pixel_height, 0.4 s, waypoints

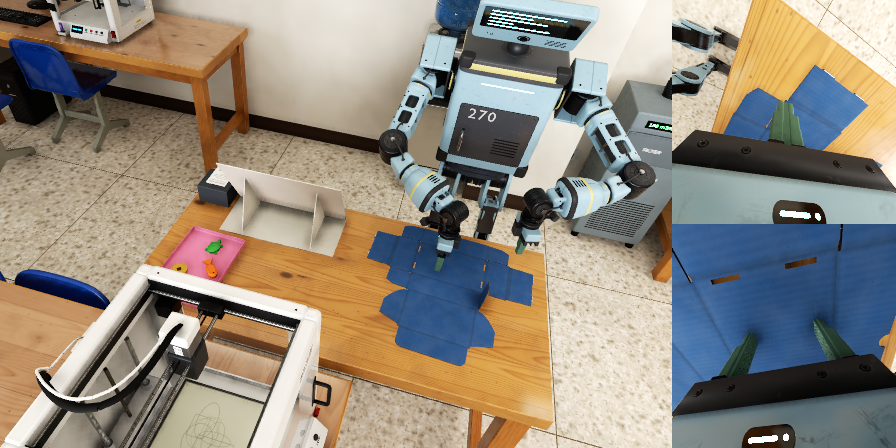R 428 1204 1110, -1 100 0, 29 0 96, 80. L 685 1142 1105, 4 100 -2, 1 -3 -100, 0. Base. Camera 1219, 4 69 72, 100 -6 0

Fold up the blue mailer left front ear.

R438259003501499500501 L516256032502499500500
